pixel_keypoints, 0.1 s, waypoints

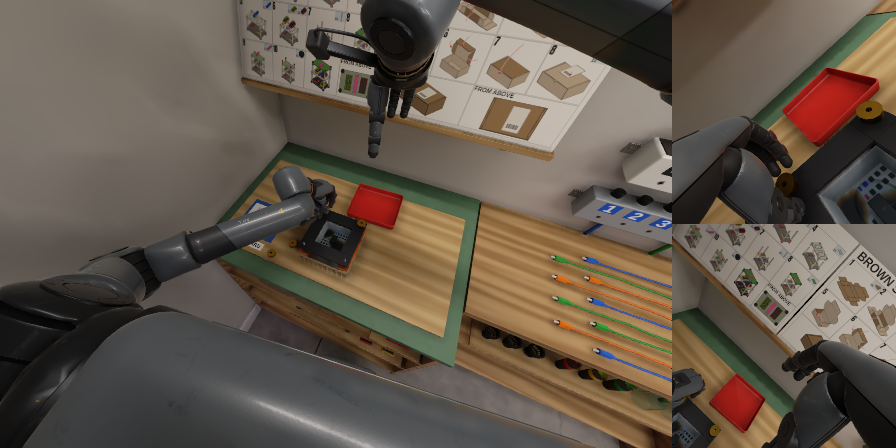R 77 -168 426, 0 56 83, 27 -80 54, 96, tips 17 -13 122, 29 106 123, 6 107 125, -18 107 121. L -38 -49 768, -1 57 82, -50 71 -49, 35, tips 17 -21 123, 26 -72 124, 6 -72 125, -13 -40 66. Base. Head 16 56. Camera 713, 0 -56 -83

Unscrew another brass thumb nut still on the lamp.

R556238500 L486435499478479511497472487t499500500i500500500m500501500r500500501 B500500500 E504499
